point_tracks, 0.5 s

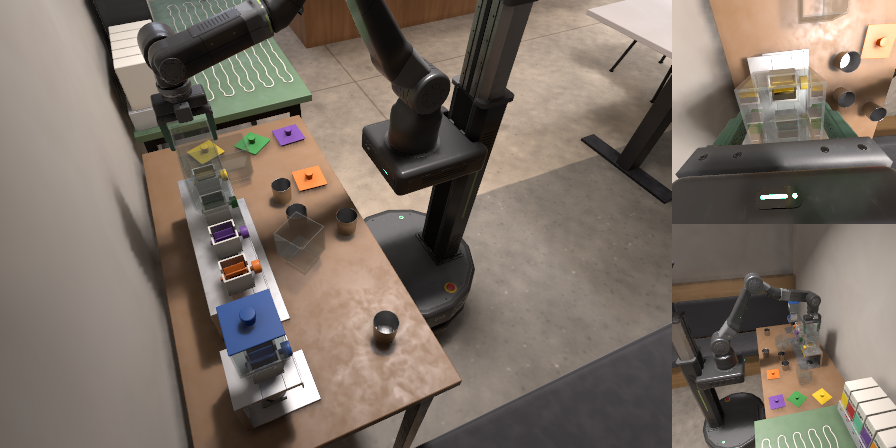R -335 -199 991, 2 65 76, 92 -30 23, 88. Base. Camera 912, -1 -65 -76
0: (176.4, 93.2, 0.900)
1: (168.9, 144.2, 0.979)
2: (214.9, 132.4, 1.004)
base: (0.000, 0.000, 0.000)

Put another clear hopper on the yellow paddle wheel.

0: (177.7, 96.9, 0.907)
1: (172.5, 146.6, 0.987)
2: (213.5, 136.0, 1.010)
